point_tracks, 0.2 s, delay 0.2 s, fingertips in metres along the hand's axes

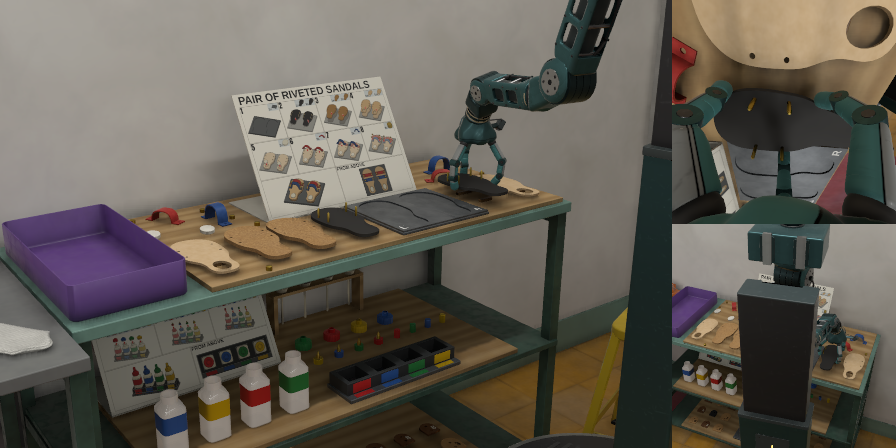R 332 -109 2122, 1 95 32, 19 31 -93, 109, tips 0 -73 153, 42 24 152, -58 33 152. Base. Camera 636, -1 -95 -32
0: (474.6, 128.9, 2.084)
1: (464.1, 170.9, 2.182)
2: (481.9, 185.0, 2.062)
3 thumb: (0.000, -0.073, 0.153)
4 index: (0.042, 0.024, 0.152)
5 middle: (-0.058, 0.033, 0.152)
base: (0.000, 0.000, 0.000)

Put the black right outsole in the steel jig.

0: (458.8, 101.5, 2.032)
1: (449.7, 146.5, 2.123)
2: (465.1, 157.9, 2.017)
3 thumb: (-0.001, -0.059, 0.155)
4 index: (0.024, 0.020, 0.149)
5 middle: (-0.037, 0.022, 0.152)
